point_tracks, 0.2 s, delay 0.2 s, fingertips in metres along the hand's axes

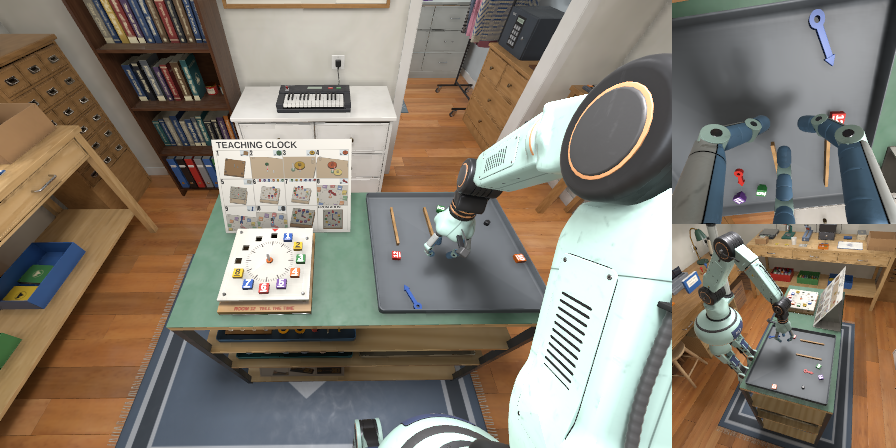R 288 70 723, -3 65 76, -80 -47 37, 38, tips 0 -27 147, 23 13 147, -24 14 146. Base. Head 0 50. Camera 702, 0 -64 -77
0: (455.6, 219.7, 0.632)
1: (449.2, 253.6, 0.712)
2: (429.4, 242.9, 0.734)
3 thumb: (0.000, -0.027, 0.147)
4 index: (0.023, 0.013, 0.147)
5 middle: (-0.024, 0.014, 0.146)
base: (0.000, 0.000, 0.000)
head: (0.000, 0.873)

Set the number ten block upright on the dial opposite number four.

0: (501.0, 216.3, 0.638)
1: (489.7, 251.0, 0.717)
2: (470.0, 238.9, 0.743)
3 thumb: (0.000, -0.028, 0.147)
head: (0.002, 0.873)
